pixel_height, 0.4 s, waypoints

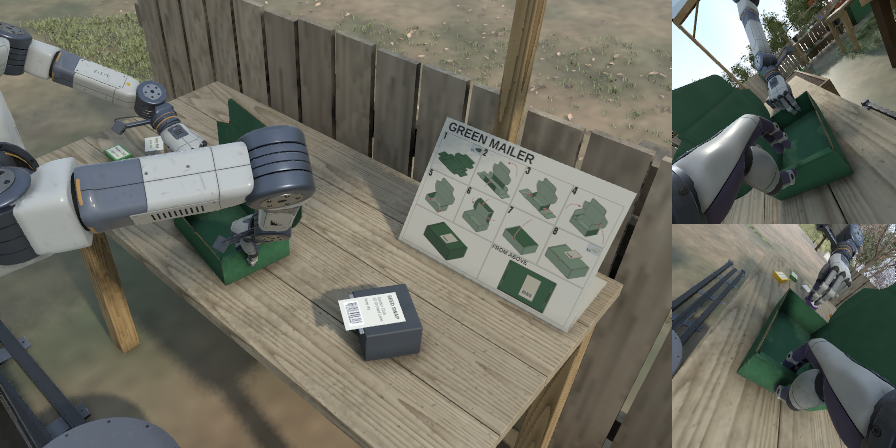R -194 912 981, -2 100 8, -54 -8 83, 5, tips 14 37 124, 23 56 125, 6 58 124, -10 43 54, -22 42 51. L -337 854 1182, 26 93 -24, -64 36 68, 30, tips 14 -23 124, 23 -69 125, 6 -69 125, -10 -41 59, -22 -39 54. Base. Camera 956, 0 64 77, 100 1 0

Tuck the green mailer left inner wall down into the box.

R249264026497500502496t502511497i499494498m500496499r499499503l501499501 L188164151486448481501t500500500i501498501m501499500r500500505l500500503 B500500500
